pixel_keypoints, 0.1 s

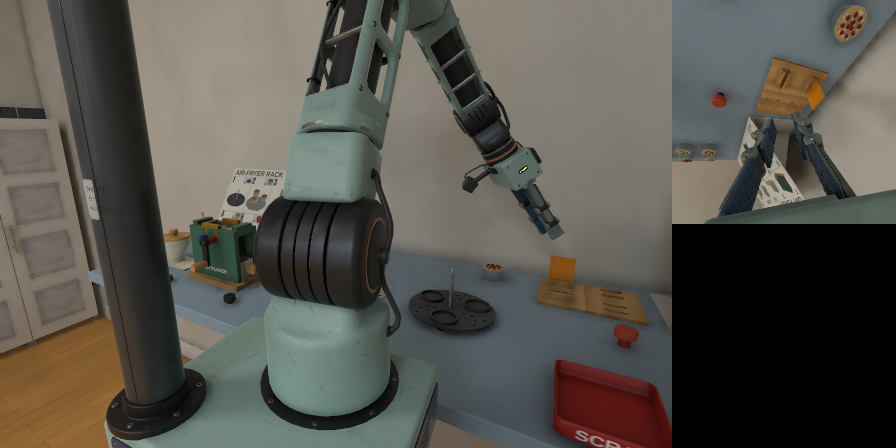R 440 4 726, 61 77 21, -3 -24 97, 27. Base. Camera 373, -2 -97 -25

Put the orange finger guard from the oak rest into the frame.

R683441545719511531708502529 B500500500
